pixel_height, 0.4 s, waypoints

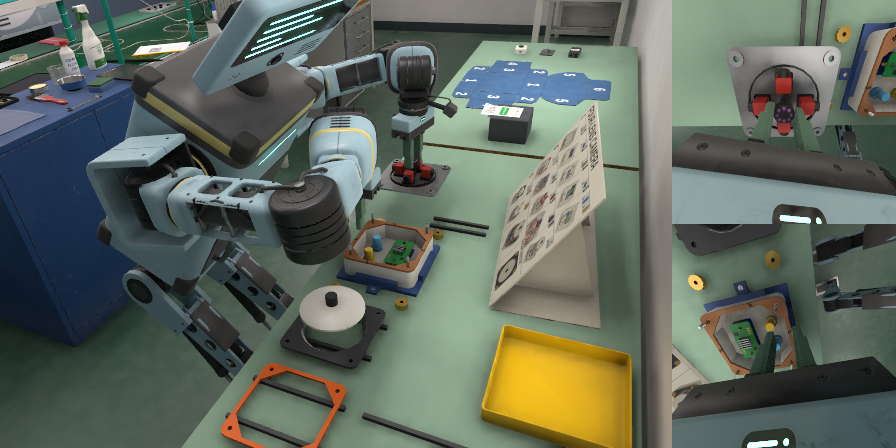R -9 586 905, -1 100 0, -90 -1 43, 24. L 141 567 1125, 0 100 0, -62 0 -78, 27. Base. Camera 700, -4 55 84, 100 7 0

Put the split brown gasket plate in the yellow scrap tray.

R355216104 L415152133501500500474
